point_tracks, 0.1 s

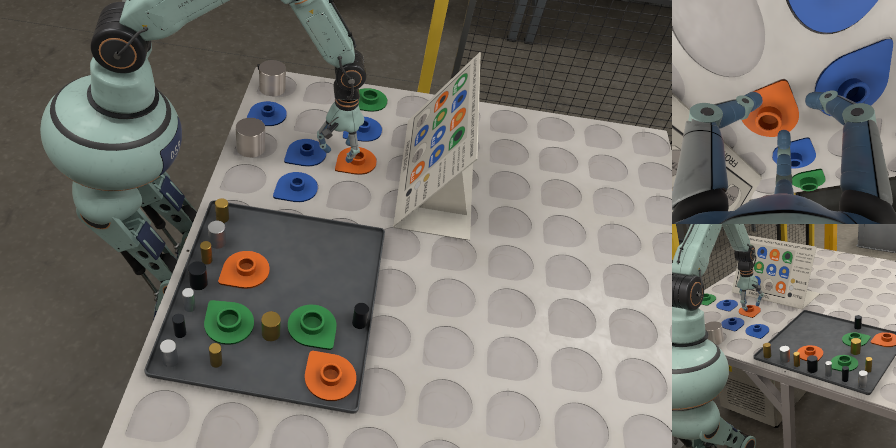R 16 -197 1845, -7 67 74, -48 -67 56, 56, tips 0 -36 147, 31 18 147, -31 18 146. Base. Camera 1292, 7 -67 -74
0: (344.7, 112.0, 1.756)
1: (348.3, 156.9, 1.824)
2: (334.0, 139.0, 1.866)
3: (0.000, -0.036, 0.147)
4: (0.031, 0.018, 0.147)
5: (-0.031, 0.018, 0.146)
base: (0.000, 0.000, 0.000)

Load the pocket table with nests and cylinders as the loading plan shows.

0: (332.8, 125.8, 1.715)
1: (336.5, 171.5, 1.782)
2: (323.3, 152.8, 1.826)
